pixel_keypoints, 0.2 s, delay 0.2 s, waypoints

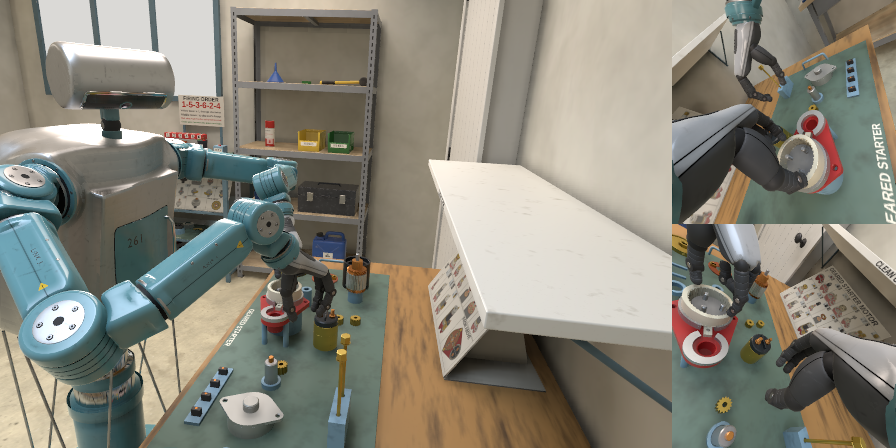R -57 161 786, -4 95 30, 81 -15 57, 37, tips 15 21 124, 24 72 125, 6 73 125. L -112 123 941, -3 96 28, -54 -25 80, 39, tips 15 -9 124, 15 -84 126, 6 -43 72. Base. Camera 1327, 4 -95 -30

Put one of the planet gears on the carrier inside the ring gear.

R469539501455635501480624500t500500501i500500501m500500501 L449496502444567499455579505t500500500i500500500m500500502 B500500500
